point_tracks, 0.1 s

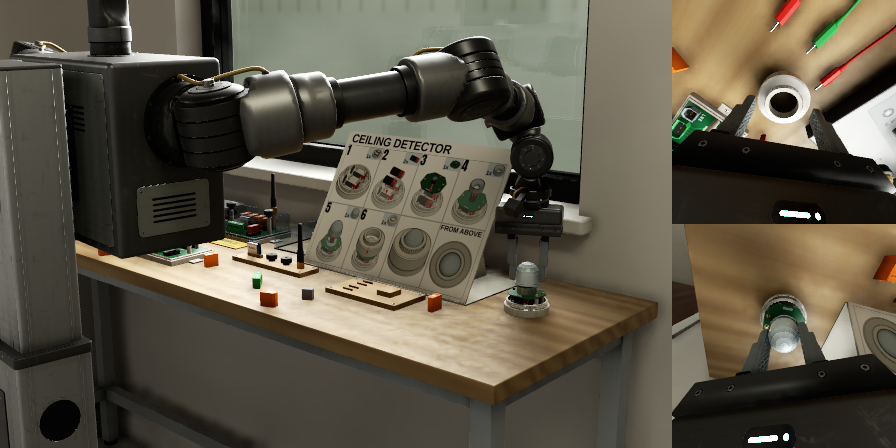R 333 86 1631, 1 97 23, -95 -6 29, 38. L -456 -22 2186, 1 97 22, 18 -22 96, 76. Base. Camera 526, -1 -97 -23
0: (528.9, 204.7, 1.604)
1: (543.4, 273.3, 1.623)
2: (509.5, 270.9, 1.640)
10: (137.0, 162.9, 2.159)
11: (147.3, 209.4, 2.232)
12: (131.8, 218.1, 2.140)
base: (0.000, 0.000, 0.000)

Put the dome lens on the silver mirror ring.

0: (528.6, 210.5, 1.606)
1: (542.4, 278.8, 1.625)
2: (510.0, 276.4, 1.642)
10: (136.8, 167.7, 2.162)
11: (147.2, 214.0, 2.235)
12: (131.7, 222.9, 2.143)
